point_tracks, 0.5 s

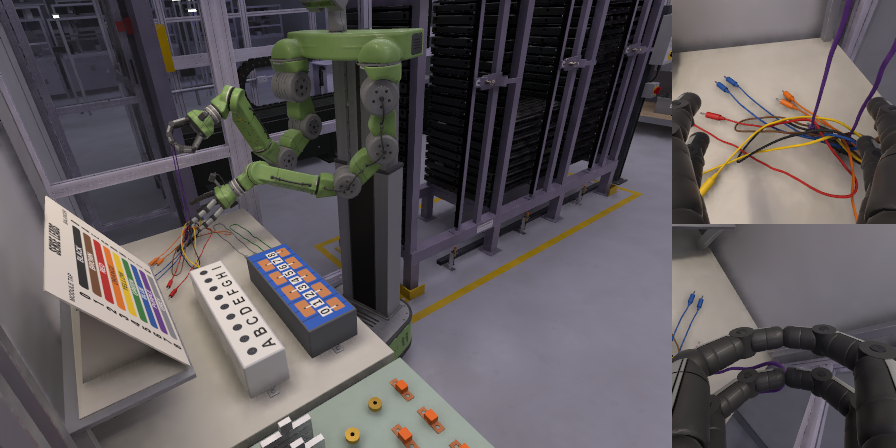R -517 -246 1246, -70 67 -27, -62 -75 -25, 0, tips 18 -6 131, 18 5 131, -18 7 132, -18 -6 131. L -474 -31 1351, -82 57 -2, -32 -44 84, 126, tips 18 74 147, 18 -74 147, -18 -74 147, -18 74 147. Base. Camera 1586, -6 -87 -49
0: (200.7, 122.0, 1.278)
1: (172.9, 147.3, 1.249)
2: (168.3, 142.3, 1.244)
3: (0.018, -0.006, 0.131)
4: (0.018, 0.005, 0.131)
5: (-0.018, 0.007, 0.132)
6: (-0.018, -0.006, 0.131)
10: (225.2, 194.0, 1.354)
11: (195.4, 205.2, 1.412)
12: (196.7, 223.3, 1.290)
13: (0.018, 0.074, 0.147)
14: (0.018, -0.074, 0.147)
15: (-0.018, -0.074, 0.147)
16: (-0.018, 0.074, 0.147)
base: (0.000, 0.000, 0.000)

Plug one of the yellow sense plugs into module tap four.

0: (200.5, 121.9, 1.278)
1: (172.9, 147.4, 1.248)
2: (168.1, 142.2, 1.243)
3: (0.018, 0.001, 0.127)
4: (0.018, -0.004, 0.126)
5: (-0.018, -0.003, 0.126)
6: (-0.018, 0.003, 0.126)
10: (203.6, 205.2, 1.323)
11: (174.1, 216.1, 1.382)
12: (173.2, 235.7, 1.260)
